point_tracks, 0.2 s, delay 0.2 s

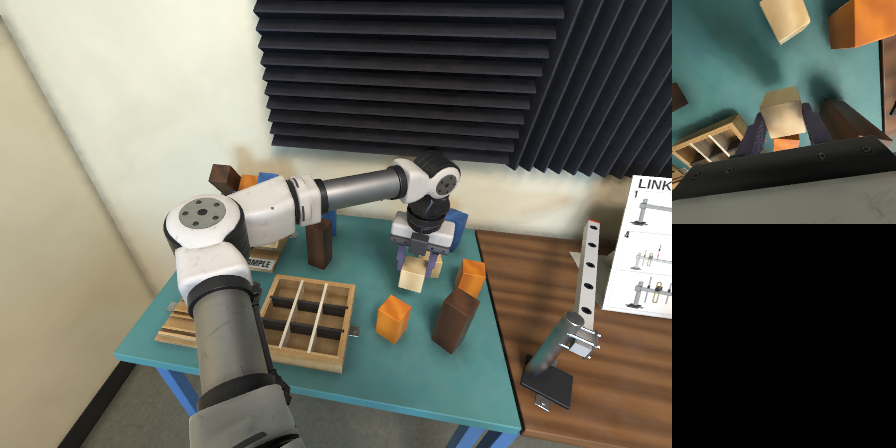R 165 91 680, 1 78 63, 93 22 -28, 48. Base. Camera 613, 0 -78 -63
0: (422.8, 221.9, 0.604)
1: (397.5, 262.1, 0.689)
2: (429.9, 270.5, 0.670)
base: (0.000, 0.000, 0.000)

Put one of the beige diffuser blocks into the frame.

0: (393.4, 220.2, 0.544)
1: (371.2, 266.2, 0.625)
2: (401.7, 272.6, 0.612)
